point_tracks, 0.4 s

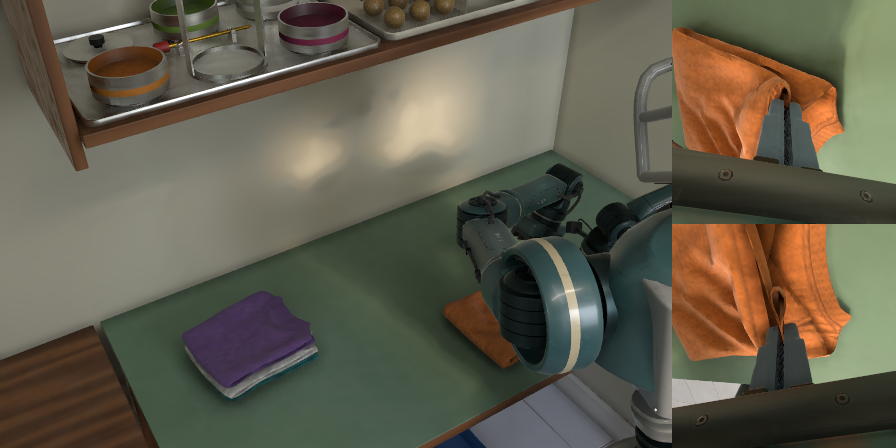R 446 161 1474, -33 78 54, 82 -5 57, 3. L 384 99 1561, -34 88 33, 78 7 62, 3. Base. Camera 1075, -4 -80 -59
0: (592.0, 258.8, 1.410)
1: (557.0, 305.0, 1.468)
2: (564.6, 303.7, 1.481)
10: (543.2, 220.0, 1.522)
11: (521.9, 270.7, 1.569)
12: (514.9, 270.3, 1.554)
base: (0.000, 0.000, 0.000)

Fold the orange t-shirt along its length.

0: (595.4, 263.9, 1.425)
1: (558.8, 309.5, 1.479)
2: (566.2, 308.7, 1.493)
10: (548.5, 225.5, 1.542)
11: (523.7, 275.3, 1.582)
12: (518.1, 274.4, 1.569)
